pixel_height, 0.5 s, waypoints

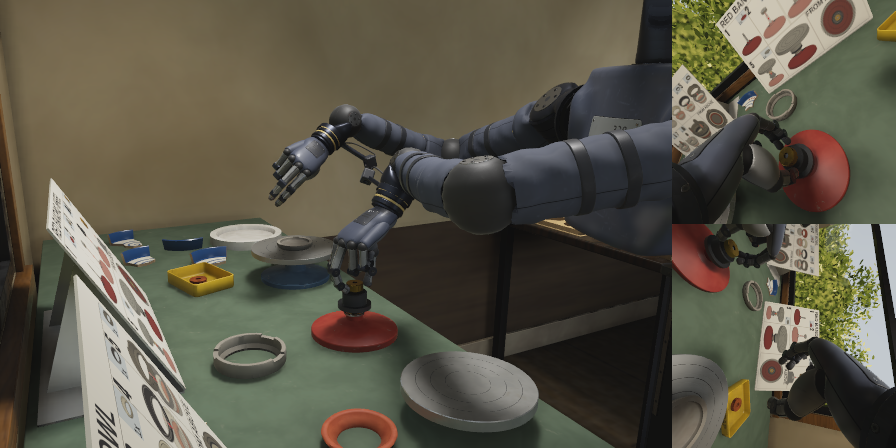R -114 222 1129, -67 74 5, -16 -7 -99, 53, tips 15 13 124, 24 81 125, 6 80 125, -10 40 66, -22 39 59. L 34 335 917, 0 100 0, 84 0 54, 36, tips 15 -21 125, 24 -72 126, 6 -72 125, -10 -41 66, -21 -40 60. Base. Camera 434, 0 24 97, 100 0 0

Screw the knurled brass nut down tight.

R281195211500500500501t500500500i500500500r500500500l500500500 L354281098500500500475t500491500i500509500m500507500r500500500l500500499 B500500500
